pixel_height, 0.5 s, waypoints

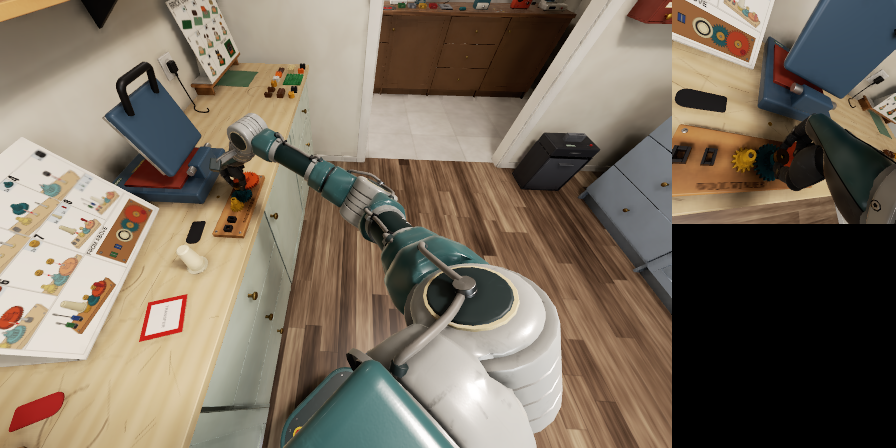R -301 507 528, 0 100 -1, -89 1 46, 8, tips 14 31 123, 16 63 125, 6 44 70, -10 40 63, -21 39 56. Base. Camera 573, 0 80 60, 100 0 0

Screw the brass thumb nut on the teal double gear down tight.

R237185067501615499492t503515495i502483494m500500495r500500496l500500497 B500500500
